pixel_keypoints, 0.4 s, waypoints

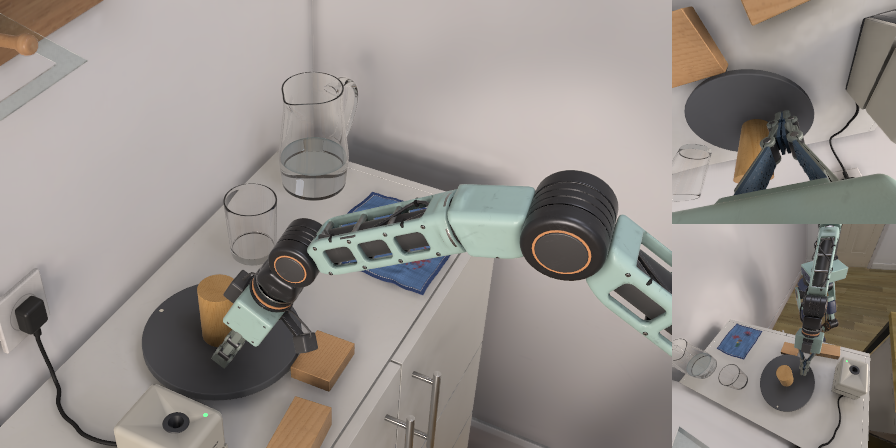R -163 191 1438, -42 55 72, -44 57 -70, 0. Camera 1131, 0 -77 -63

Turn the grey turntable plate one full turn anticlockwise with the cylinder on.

R381635510358684511349700509
